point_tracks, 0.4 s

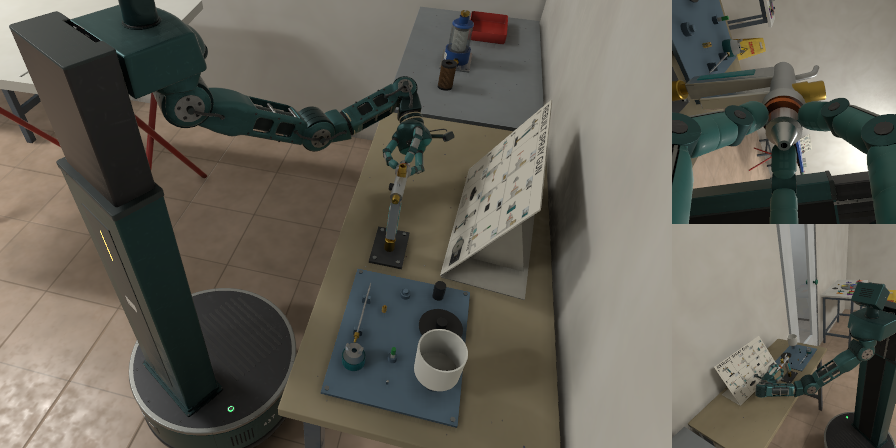R 163 -142 1237, -25 67 -70, -61 -67 -43, 25, tips 0 -21 152, 18 10 152, -18 11 152. Base. Camera 1735, 2 -71 -70
0: (411.3, 134.9, 1.321)
1: (409.1, 169.8, 1.247)
2: (398.6, 156.1, 1.227)
3: (0.000, -0.021, 0.152)
4: (0.018, 0.010, 0.152)
5: (-0.018, 0.011, 0.152)
base: (0.000, 0.000, 0.000)

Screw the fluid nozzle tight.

0: (411.3, 134.5, 1.320)
1: (406.3, 167.1, 1.243)
2: (401.7, 158.6, 1.230)
3: (0.000, -0.017, 0.152)
4: (0.016, 0.009, 0.152)
5: (-0.015, 0.009, 0.152)
